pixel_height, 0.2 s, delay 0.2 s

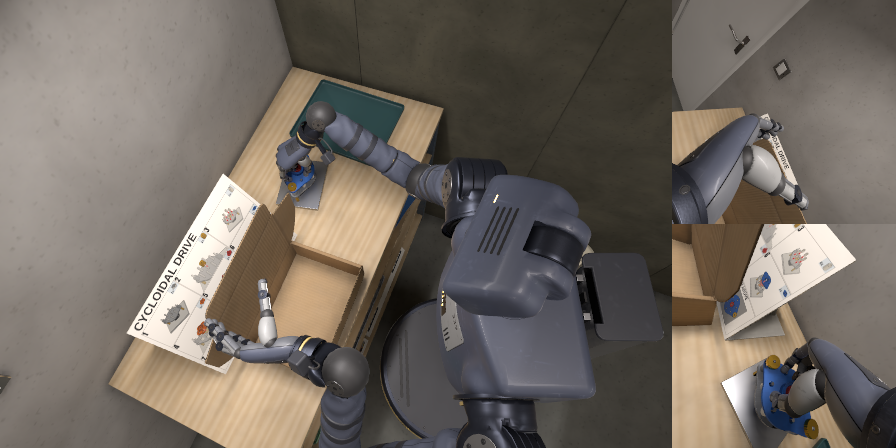R -229 1090 625, 0 100 0, -95 0 -32, 18, tips 15 23 124, 15 69 125, 6 43 75, -10 40 66, -21 39 59. L -254 750 180, -51 5 86, 82 -27 51, 96, tips 15 12 123, 21 -106 124, 4 -106 125, -13 -107 122, -28 -104 102. Base. Camera 1198, -10 91 40, 99 11 0

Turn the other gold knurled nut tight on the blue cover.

R285184108500500500501t500500500i500501500m500500500r500499499l500500500 L236305448
